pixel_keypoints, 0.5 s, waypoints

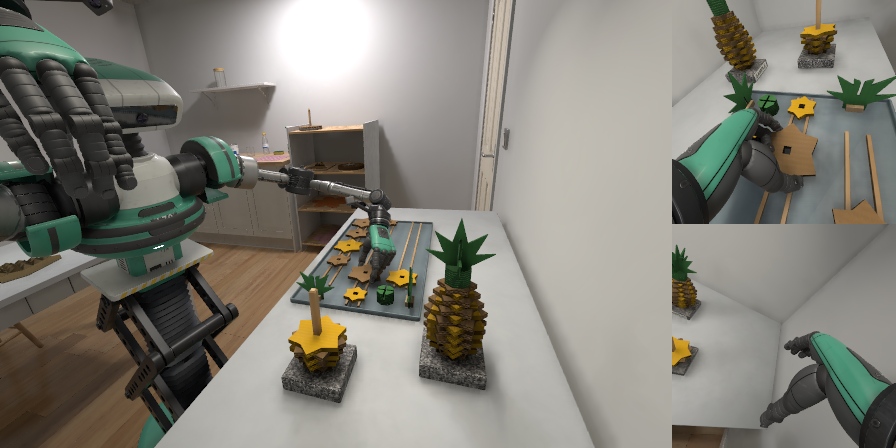R -221 -45 276, 7 93 35, 83 14 -54, 96, tips 15 -12 123, 21 106 124, 4 106 125, -13 107 122, -28 104 102. L 86 136 882, -34 92 20, -28 -30 91, 48, tips 15 -4 125, 15 -92 126, 6 -43 70, -10 -40 62, -21 -40 56. Base. Camera 468, -7 -93 -35

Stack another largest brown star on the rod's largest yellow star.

R198188500t500500500 L539489470520546452530557469t500487500i500513501m500500495r500499496l500499497 B500500500
